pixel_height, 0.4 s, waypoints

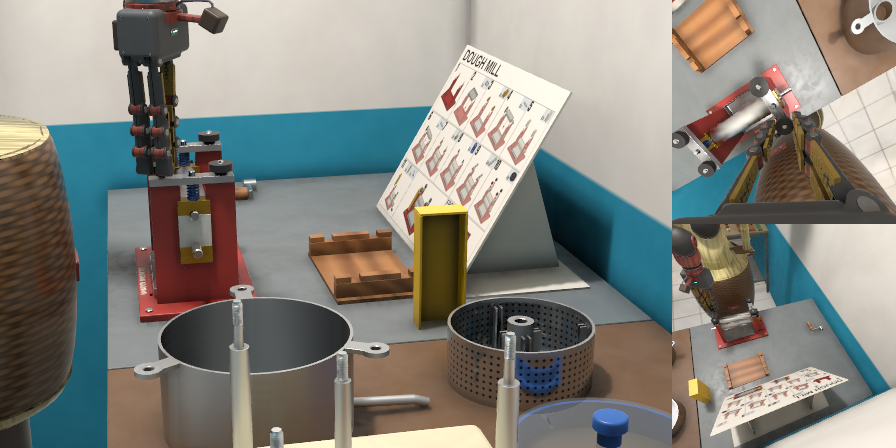R -216 320 1304, 0 100 0, -31 0 -95, 28. Camera 523, 0 30 95, 100 1 0

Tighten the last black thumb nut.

R160154202500581501489
